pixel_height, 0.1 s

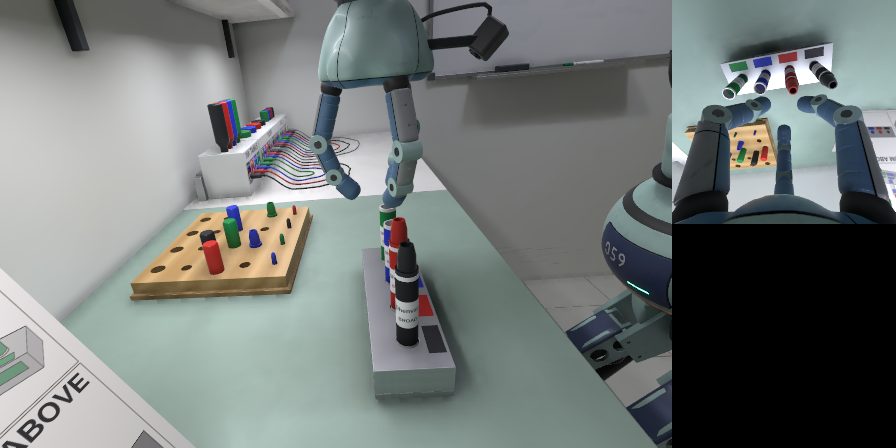R 32 108 323, 0 100 -1, -65 -1 -76, 36, tips 0 -26 147, 23 13 147, -22 13 146. Base. Camera 277, -4 41 91, 100 9 0

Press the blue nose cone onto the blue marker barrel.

R350177170500518500501t500499500i501500500m500500500 B500500500
